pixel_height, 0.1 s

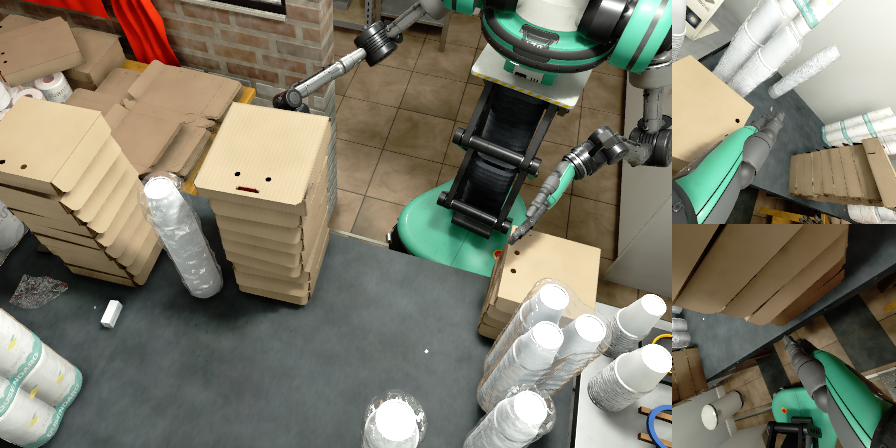R 2 1056 880, 92 33 -21, -39 81 -45, 30, tips 56 104 74, 27 143 97, 4 154 102, -17 143 100, -40 122 86. L 337 870 662, -97 14 18, 10 -44 89, 30, tips 55 -104 75, 27 -143 97, 4 -153 102, -18 -145 98, -40 -123 85. Base. Camera 1192, -1 83 55, 100 2 0

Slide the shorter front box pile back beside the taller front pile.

R343166137500500501501t501500500i500500500m500500500r500502496l500500500 L506188323500500500499i500500500m500500500r500500500l500501500 B483535539
